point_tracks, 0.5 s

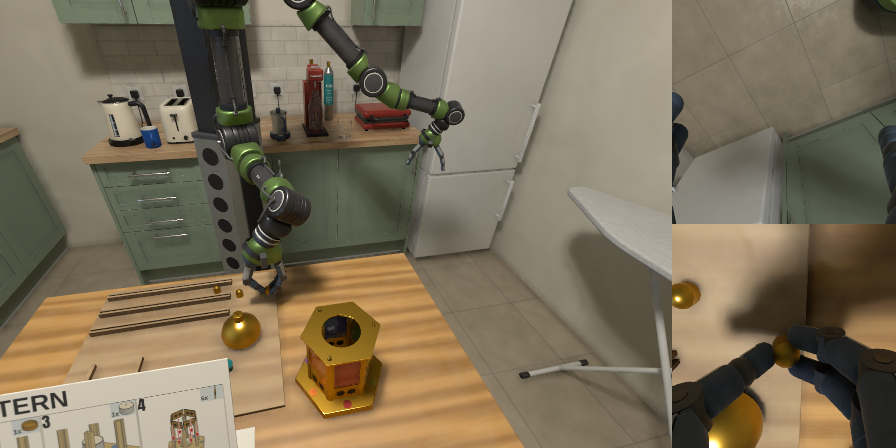R -172 161 801, -1 84 54, 95 -16 26, 7, tips 0 -14 144, 12 11 146, -12 9 146. L 390 -260 1387, -1 84 54, -95 -18 26, 126, tips 0 75 145, 12 -74 147, -12 -74 147. Base. Camera 1484, 1 -84 -54
0: (260.9, 248.9, 0.736)
1: (261.2, 288.0, 0.797)
2: (271.8, 285.8, 0.804)
3: (0.000, -0.014, 0.144)
4: (0.012, 0.011, 0.146)
5: (-0.012, 0.009, 0.146)
10: (429.4, 136.0, 1.321)
11: (407.7, 161.0, 1.405)
12: (442.0, 165.4, 1.368)
13: (0.000, 0.075, 0.145)
14: (0.012, -0.074, 0.147)
15: (-0.012, -0.074, 0.147)
base: (0.000, 0.000, 0.000)

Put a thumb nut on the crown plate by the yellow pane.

0: (302.4, 237.7, 0.619)
1: (302.1, 285.9, 0.677)
2: (307.5, 280.3, 0.692)
3: (0.000, 0.001, 0.138)
4: (0.012, -0.001, 0.140)
5: (-0.012, -0.003, 0.140)
10: (429.4, 136.0, 1.321)
11: (407.7, 161.0, 1.406)
12: (442.0, 165.4, 1.368)
